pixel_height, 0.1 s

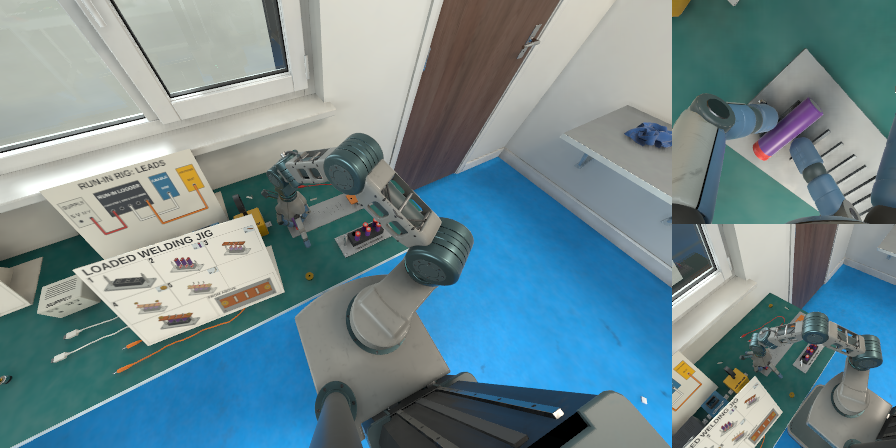R -160 743 488, 0 100 0, 89 0 46, 22, tips 0 -20 158, 124 0 138, 0 21 158, -124 0 138. Base. Head -23 57. Camera 766, 0 84 54, 100 0 0

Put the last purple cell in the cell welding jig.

R295221023500500500490t500505500i500500500m500495500r500500500 E500500
